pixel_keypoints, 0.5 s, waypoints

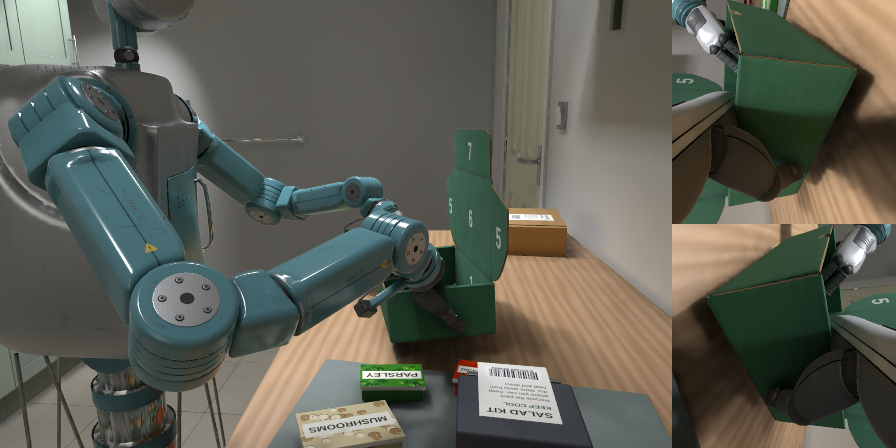R 184 150 782, 63 76 19, 3 -27 96, 3, tips 15 39 123, 21 56 124, 5 58 125. L 181 101 1020, 67 73 15, -5 -15 99, 3, tips 16 -40 122, 23 -57 124, 5 -59 124. Base. Camera 1230, -4 -98 -21

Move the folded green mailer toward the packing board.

R572576505620667508618658502t505533481i499477489m499486493 L550523504588585501590590507t503468482i497520490m500511494 B500500500
